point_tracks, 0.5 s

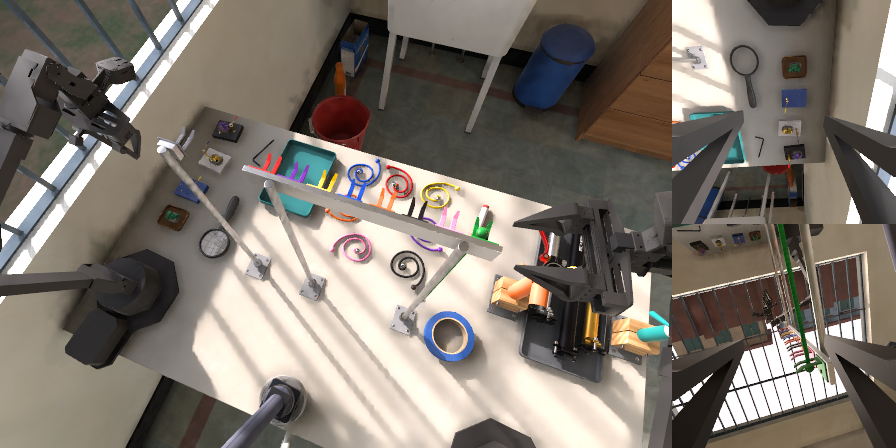R 250 27 478, -96 -13 23, -23 82 -52, 66. L -428 -155 725, 4 39 92, -88 -42 22, 66. Camera 910, -5 -39 -92
0: (627.6, 257.3, 0.451)
1: (522.3, 217.4, 0.501)
2: (524.8, 272.5, 0.456)
10: (81.2, 104.8, 0.614)
11: (106.5, 138.2, 0.734)
12: (138.7, 154.1, 0.716)

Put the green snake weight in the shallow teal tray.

0: (615.0, 241.3, 0.458)
1: (512.9, 206.9, 0.486)
2: (522.0, 267.7, 0.449)
10: (81.2, 104.8, 0.615)
11: (106.5, 138.2, 0.734)
12: (138.7, 154.1, 0.716)
